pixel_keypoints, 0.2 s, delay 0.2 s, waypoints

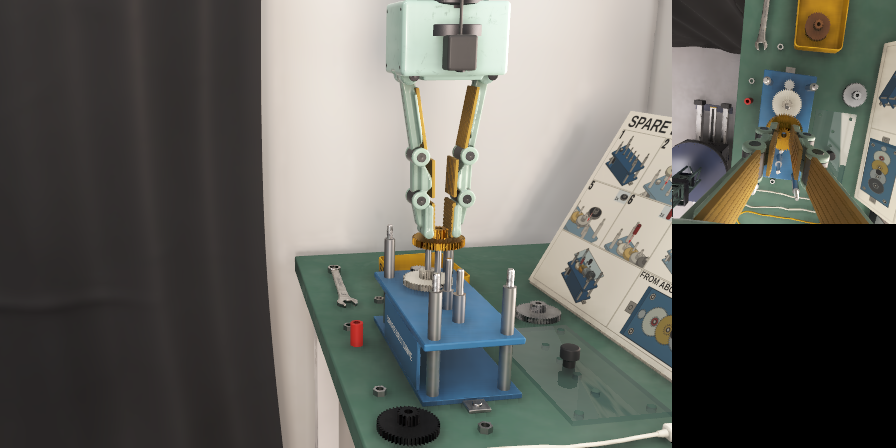R 122 -10 829, 0 97 25, 99 -4 15, 18. Base. Camera 370, 0 -97 -25

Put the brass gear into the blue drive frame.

R605338501593491503610490500 B499500500
